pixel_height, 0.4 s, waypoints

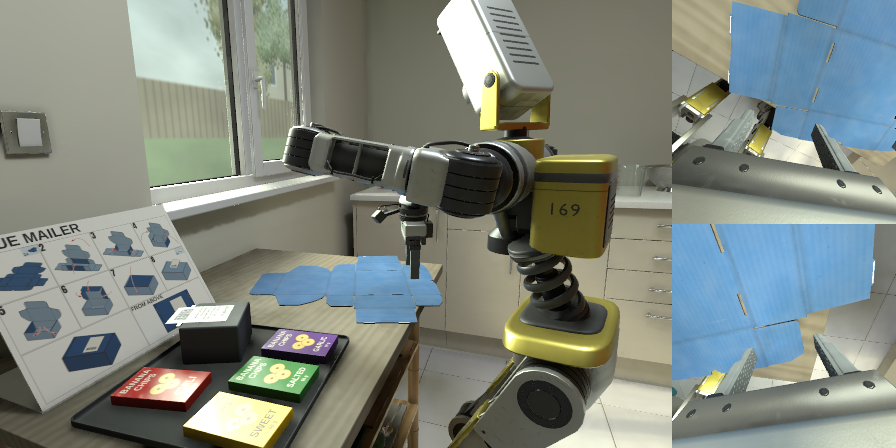R 230 361 1258, 0 100 -7, 6 7 100, 80. L 177 302 944, 0 100 6, 7 -6 100, 81. Base. Camera 403, -1 20 98, 100 3 0

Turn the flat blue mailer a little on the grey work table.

R410253042500500501500 L424285044501499500500 B500500500
